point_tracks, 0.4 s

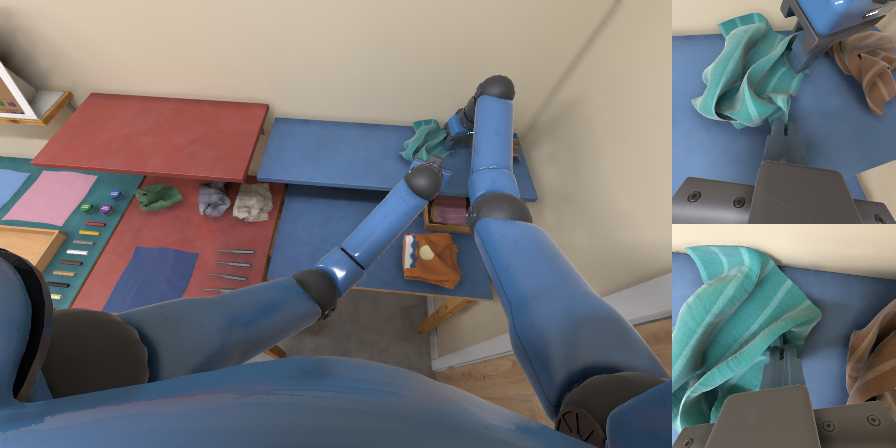R 341 -236 852, -6 24 97, 98 -18 11, 3. L 269 -152 789, 40 -30 87, 87 42 -25, 2. Base. Camera 1755, 0 -52 -86
0: (469.7, 120.2, 0.736)
1: (445.4, 144.6, 0.851)
2: (452.5, 143.5, 0.853)
10: (427.1, 174.8, 0.685)
11: (435.9, 169.6, 0.786)
12: (428.4, 166.7, 0.792)
base: (0.000, 0.000, 0.000)

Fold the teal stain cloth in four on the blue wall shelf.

0: (477.0, 112.5, 0.681)
1: (449.3, 137.2, 0.797)
2: (456.7, 136.4, 0.800)
10: (421.0, 165.5, 0.651)
11: (430.1, 162.8, 0.754)
12: (423.2, 159.5, 0.758)
